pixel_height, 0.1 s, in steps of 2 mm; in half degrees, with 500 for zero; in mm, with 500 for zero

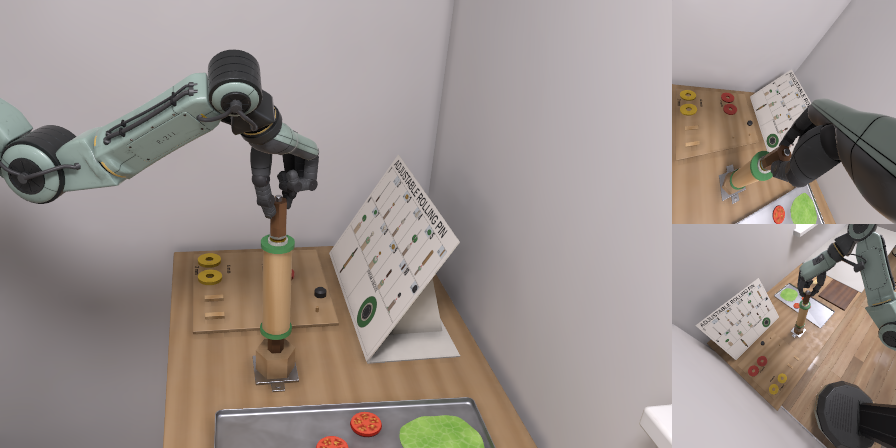R -65 491 1011, 0 100 0, 59 0 81, 11, tips 19 34 148, 21 76 150, 8 53 89, -13 49 79. Camera 1643, 3 46 89, 100 -6 0

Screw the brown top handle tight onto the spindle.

R278202576500524500489t501515496i502485495m500499496r500500496
